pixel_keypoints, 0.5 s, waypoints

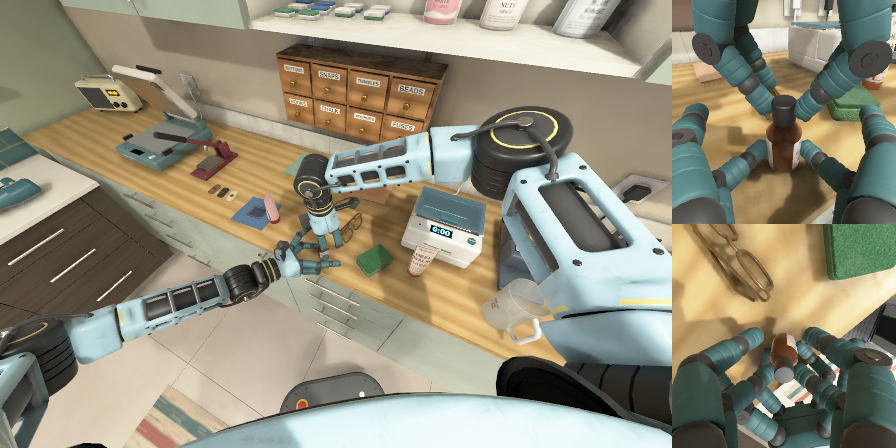R -22 42 603, 9 59 80, 34 74 -58, 33, tips 19 -25 131, 19 24 131, -19 15 129, -19 -14 129. L -40 68 626, 83 -32 46, 55 66 -52, 112, tips 19 71 129, 19 -71 129, -19 -21 129, -19 21 129. Camera 575, -1 -62 -79

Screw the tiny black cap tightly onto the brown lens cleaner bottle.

R484483492498520479481541486t500499500i500500500m500484493r500516493 L445561500t500500500i500500500m500516494r500484494
